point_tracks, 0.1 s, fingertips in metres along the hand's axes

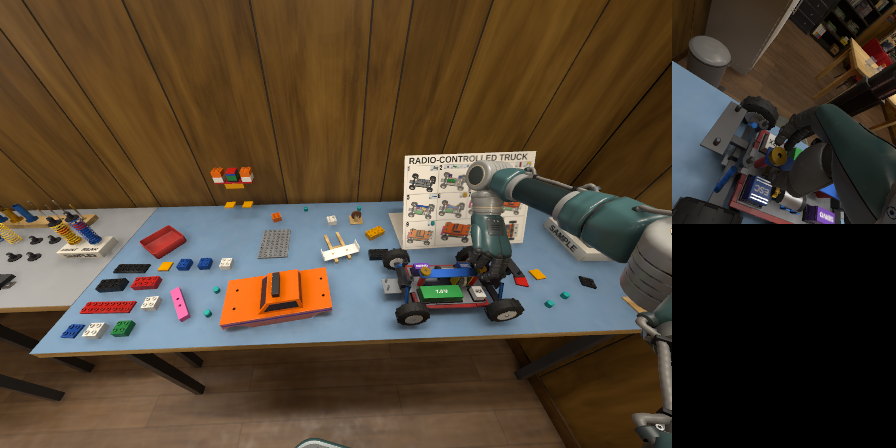R 363 106 562, 0 76 65, -2 65 -76, 29, tips 15 25 125, 24 68 125, 6 70 126, -10 40 66, -22 39 59. Base. Camera 1392, 0 -74 -67
0: (503.5, 230.1, 0.483)
1: (475.5, 257.8, 0.580)
2: (484.7, 273.4, 0.543)
3 thumb: (0.015, 0.025, 0.125)
4 index: (0.024, 0.068, 0.125)
5 middle: (0.006, 0.070, 0.126)
6 ring: (-0.010, 0.040, 0.066)
7 little: (-0.022, 0.039, 0.059)
base: (0.000, 0.000, 0.000)

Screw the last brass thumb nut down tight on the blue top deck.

0: (503.4, 230.0, 0.485)
1: (475.5, 258.0, 0.581)
2: (485.6, 273.6, 0.544)
3 thumb: (0.014, 0.025, 0.125)
7 little: (-0.021, 0.039, 0.059)
base: (0.000, 0.000, -0.001)
